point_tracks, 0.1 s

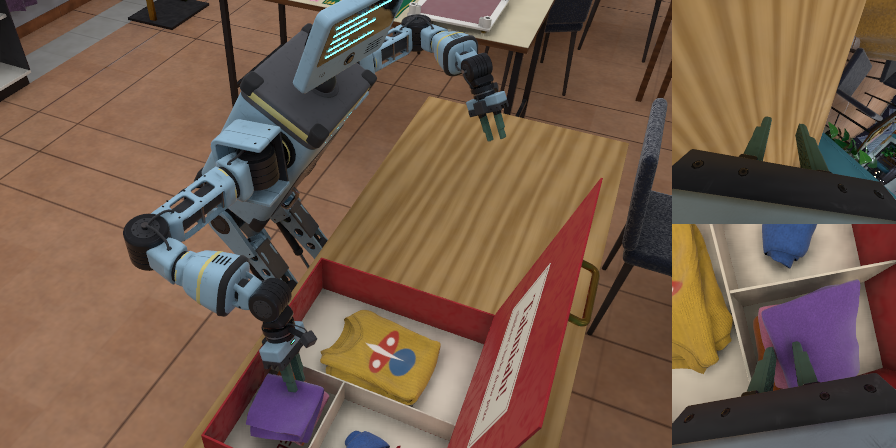R -87 341 1377, 22 89 39, -43 45 -78, 24. L 475 -262 1890, 32 93 19, 63 -6 -78, 35. Base. Camera 2056, 0 -74 -67
0: (280.4, 334.5, 1.330)
1: (299.6, 373.8, 1.394)
2: (289.7, 387.0, 1.360)
10: (483.9, 95.7, 1.867)
11: (502.7, 133.2, 1.869)
12: (487.4, 136.2, 1.912)
base: (0.000, 0.000, 0.000)

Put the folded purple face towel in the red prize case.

0: (280.3, 333.7, 1.330)
1: (300.0, 372.4, 1.396)
2: (289.3, 386.7, 1.358)
10: (483.9, 95.7, 1.867)
11: (502.7, 133.2, 1.868)
12: (487.4, 136.3, 1.911)
